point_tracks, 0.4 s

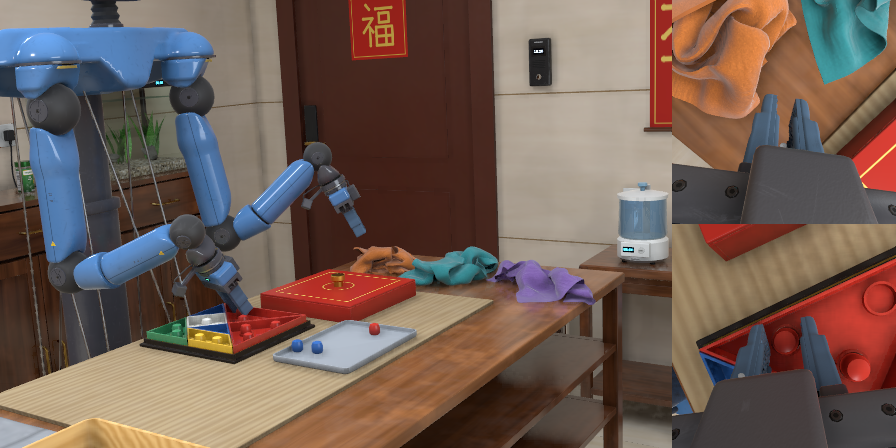R -214 185 1992, 45 75 48, 64 10 -76, 30. L 62 16 2352, 49 86 16, -2 20 -98, 13. Base. Camera 1386, -6 -98 -18
0: (211.7, 266.6, 1.935)
1: (233.4, 303.7, 2.011)
2: (245.8, 307.5, 1.973)
10: (336.1, 190.0, 2.332)
11: (358.4, 230.4, 2.335)
12: (358.4, 227.8, 2.368)
base: (0.000, 0.000, 0.000)

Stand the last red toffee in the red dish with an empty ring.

0: (212.0, 255.7, 1.928)
1: (233.7, 293.5, 2.005)
2: (246.2, 297.0, 1.967)
10: (336.2, 189.9, 2.332)
11: (358.5, 230.3, 2.335)
12: (358.4, 227.8, 2.368)
